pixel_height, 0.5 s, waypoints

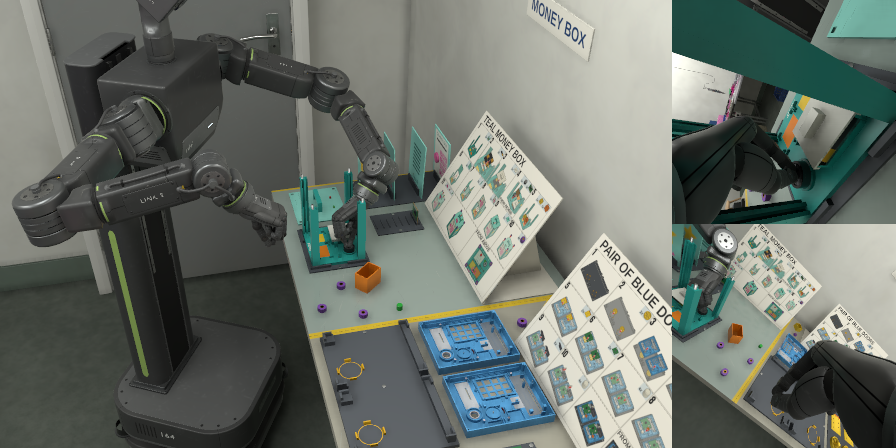R -141 834 1127, 0 100 0, 98 -1 20, 0, tips 11 34 104, 15 43 105, 5 37 57, -8 35 50, -18 34 46. L 8 1059 1418, 7 90 -43, 98 2 20, 0, tips 12 -33 104, 15 -41 105, 5 -37 57, -8 -35 51, -18 -34 46. Base. Camera 1092, -1 58 82, 100 2 0

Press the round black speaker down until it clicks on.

R271241257500500500500t501503499i500496499m500500500r500500500l500500500 L347247017502500500500t502487495i501511495m500499495r500499497l500499497 B500500500
